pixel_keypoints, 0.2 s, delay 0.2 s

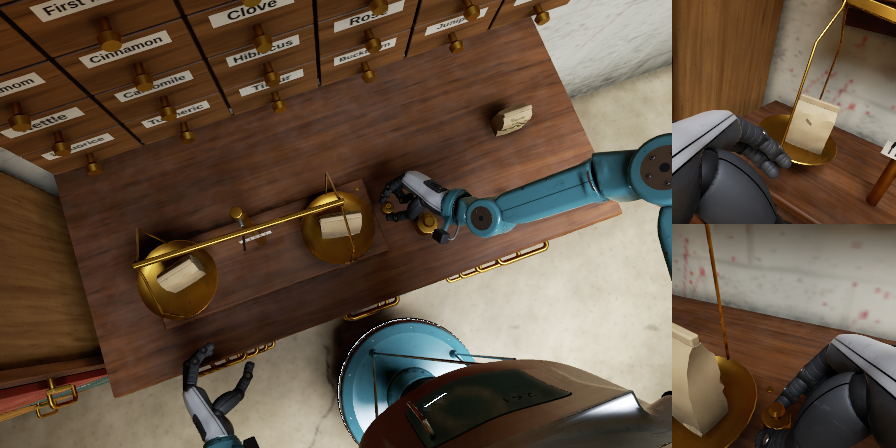R 103 -34 1032, -57 37 73, -37 -91 17, 10, tips 15 28 125, 15 62 126, 7 44 64. L -188 236 903, 31 -64 70, 92 38 -7, 61, tips 16 -9 124, 21 -85 126, 4 -85 125. Camera 1081, 0 -18 -98

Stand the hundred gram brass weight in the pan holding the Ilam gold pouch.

R604444491562498484557485482t501512497i502488497m500501498 L357794500414716500369686500t500500500i500500500
